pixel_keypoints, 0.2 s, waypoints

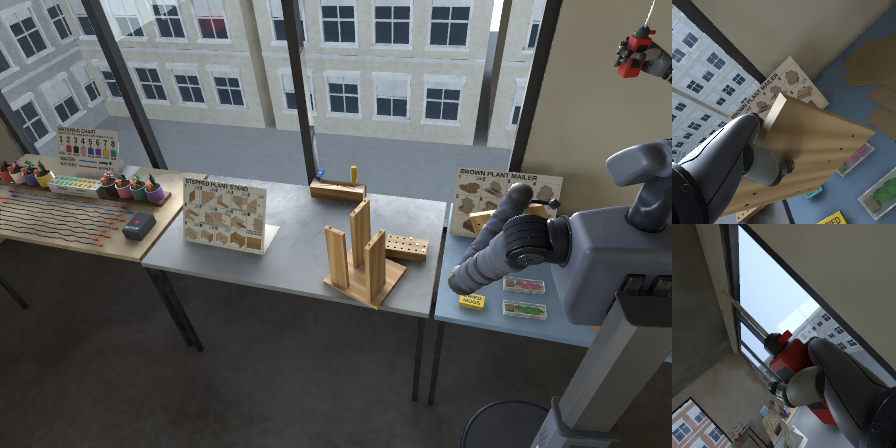R 774 -473 1221, -100 2 -2, -3 -85 52, 0, tips 24 33 125, 21 47 113, 6 33 95, -8 32 95, -26 44 104. L 628 -9 1539, 8 74 67, -41 64 -65, 12, tips 14 -34 124, 18 -61 125, 4 -60 125, -13 -58 121, -27 -58 108. Base. Camera 2225, -8 -74 -67

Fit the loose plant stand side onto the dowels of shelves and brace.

R823241496782245497779238497t496520495i498485491m501493483r502493490l509492494 L687454498680497500680491495t503465482i502525489m500506497r500504499l499499500 B535502572
